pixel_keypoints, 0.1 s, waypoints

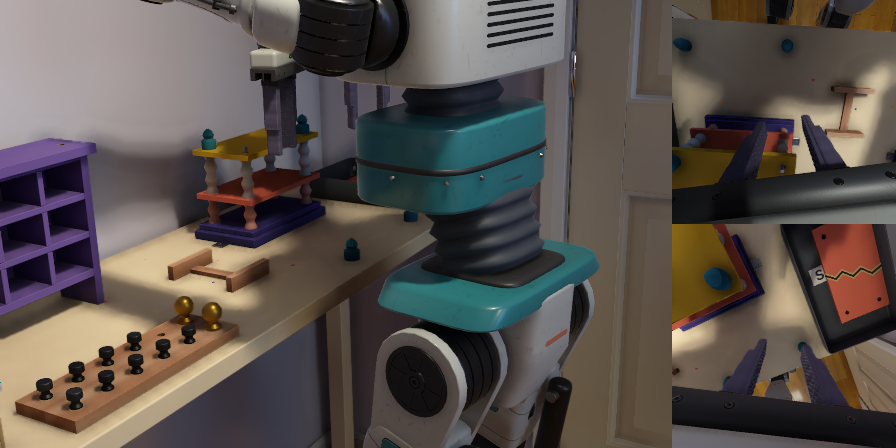R 60 -196 1708, 3 95 30, 90 -16 41, 52. L -93 -138 1554, 3 95 30, -34 29 -89, 52. Base. Camera 510, -4 -96 -29

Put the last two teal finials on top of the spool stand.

R559288501553388491567376509 L483319483486432480485416484 B500500500
